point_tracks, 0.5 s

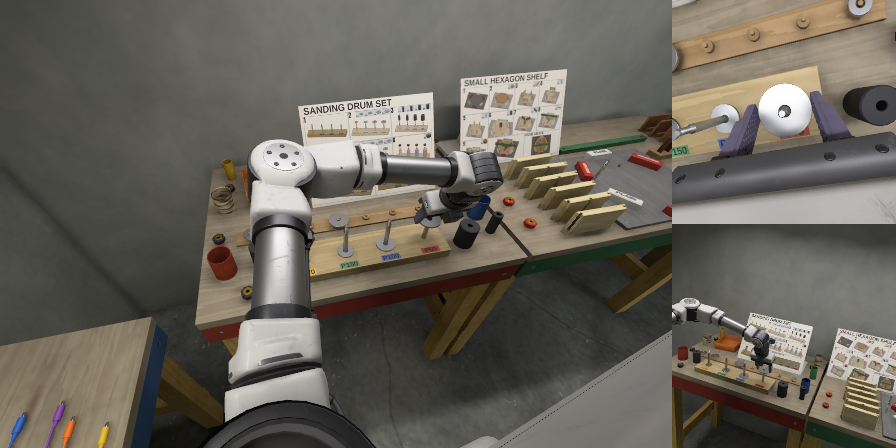R 239 -18 745, -11 33 94, 97 -16 17, 58. Base. Head -24 46. Camera 629, 0 -70 -71
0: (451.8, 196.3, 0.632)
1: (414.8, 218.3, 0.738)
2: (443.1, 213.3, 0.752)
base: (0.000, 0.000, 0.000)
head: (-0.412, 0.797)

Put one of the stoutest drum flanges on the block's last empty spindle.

0: (444.0, 217.0, 0.677)
1: (411.9, 234.6, 0.784)
2: (435.5, 230.2, 0.796)
